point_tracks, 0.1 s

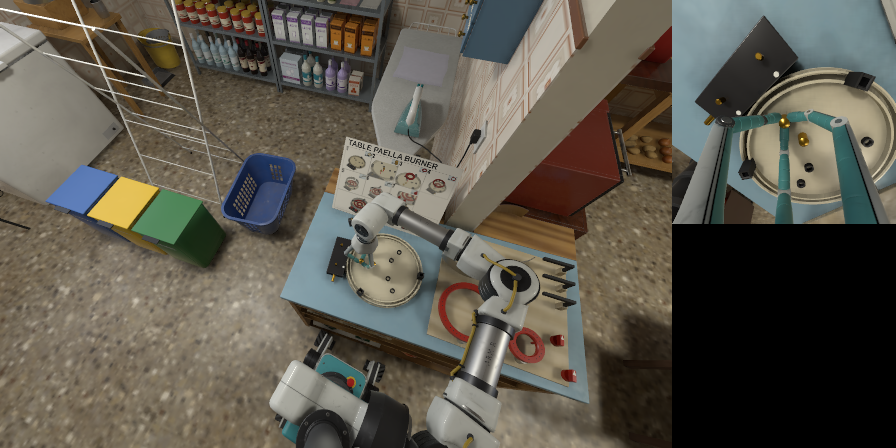R 93 136 1004, 0 49 87, 100 -2 1, 10, tips 0 -11 199, 10 6 198, -10 7 199. Base. Camera 1798, 0 -47 -88
0: (362.8, 246.3, 0.899)
1: (356.0, 259.8, 1.004)
2: (364.1, 259.6, 1.004)
3: (0.000, -0.011, 0.199)
4: (0.010, 0.006, 0.198)
5: (-0.010, 0.007, 0.199)
base: (0.000, 0.000, 0.000)

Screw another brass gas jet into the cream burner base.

0: (362.7, 246.5, 0.900)
1: (356.4, 257.7, 1.009)
2: (363.7, 262.2, 1.000)
3: (-0.001, 0.004, 0.193)
4: (-0.014, -0.004, 0.187)
5: (0.016, -0.008, 0.186)
